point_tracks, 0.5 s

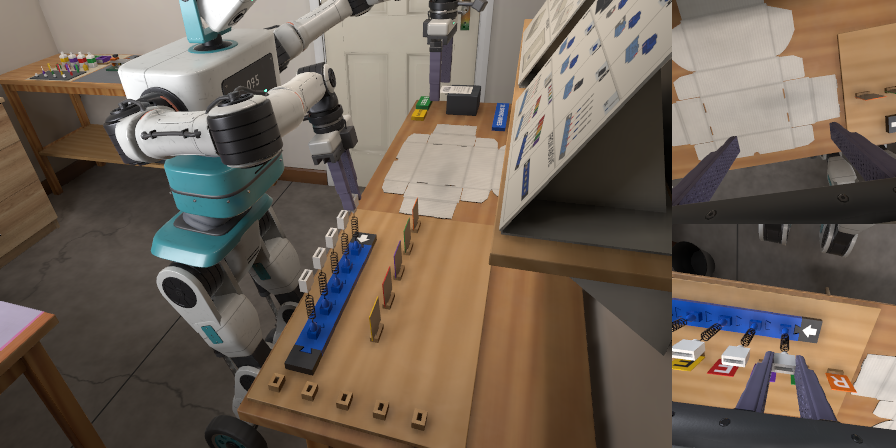R 34 -52 1020, 28 83 48, 34 -56 76, 29. L 265 -349 1214, 8 82 56, -37 55 -75, 128. Base. Camera 700, -8 -82 -56
0: (335.1, 147.7, 0.962)
1: (347.1, 204.8, 1.001)
2: (354.3, 192.8, 1.039)
10: (441.6, 36.0, 1.147)
11: (433.3, 95.5, 1.158)
12: (445.1, 76.1, 1.270)
base: (0.000, 0.000, 0.000)

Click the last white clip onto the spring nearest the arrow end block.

0: (335.8, 155.2, 0.971)
1: (348.1, 210.3, 1.014)
2: (353.8, 200.6, 1.044)
10: (441.7, 36.0, 1.146)
11: (433.5, 95.5, 1.158)
12: (445.2, 76.1, 1.269)
